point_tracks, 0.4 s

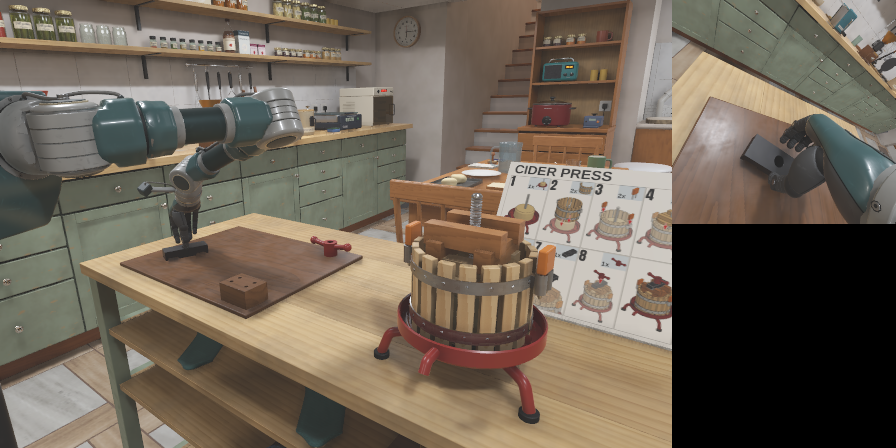R -413 47 1181, 2 96 28, -52 -23 82, 49, tips 15 16 124, 21 80 126, 4 80 126, -12 80 121, -27 82 109. Base. Camera 414, -3 -96 -28
0: (176.1, 197.0, 1.147)
1: (184.8, 243.9, 1.153)
2: (178.7, 237.3, 1.209)
3: (0.015, 0.016, 0.124)
4: (0.021, 0.080, 0.126)
5: (0.004, 0.080, 0.126)
6: (-0.012, 0.080, 0.121)
7: (-0.027, 0.082, 0.109)
base: (0.000, 0.000, 0.000)

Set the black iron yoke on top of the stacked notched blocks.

0: (177.3, 203.4, 1.152)
1: (185.6, 249.5, 1.161)
2: (180.3, 243.6, 1.210)
3: (0.015, 0.019, 0.124)
4: (0.021, 0.074, 0.126)
5: (0.004, 0.073, 0.126)
6: (-0.012, 0.075, 0.121)
7: (-0.027, 0.078, 0.109)
